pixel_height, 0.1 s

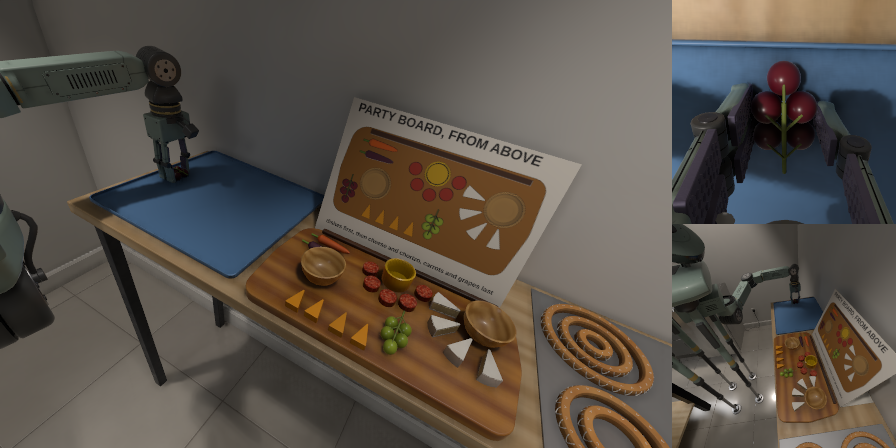R -355 411 714, 0 100 0, 44 0 90, 43. Base. Camera 435, 10 58 81, 99 -16 0

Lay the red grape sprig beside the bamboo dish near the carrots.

R175167031500498500494 B500500500
